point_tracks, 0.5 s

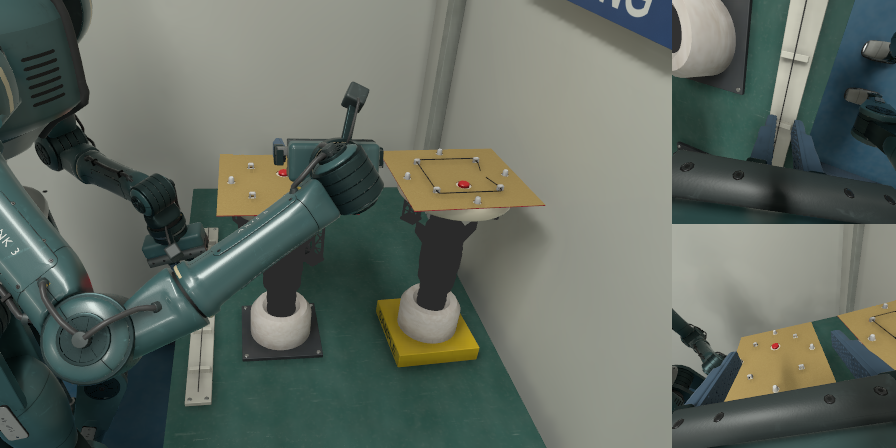R -20 -108 825, -16 -29 94, 99 -1 16, 110. L -280 116 1153, 21 81 55, -97 24 2, 20. Base. Camera 1505, 7 -84 -54
0: (334.2, 162.7, 0.712)
1: (274.5, 145.6, 0.815)
2: (366.0, 146.6, 0.836)
10: (170.4, 233.6, 1.087)
11: (182.9, 284.5, 1.153)
12: (202.3, 279.8, 1.153)
base: (0.000, 0.000, 0.000)

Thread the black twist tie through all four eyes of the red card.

0: (334.2, 162.4, 0.712)
1: (274.6, 145.4, 0.814)
2: (366.0, 146.4, 0.835)
10: (174.2, 238.8, 1.093)
11: (185.3, 289.3, 1.160)
12: (204.7, 284.7, 1.160)
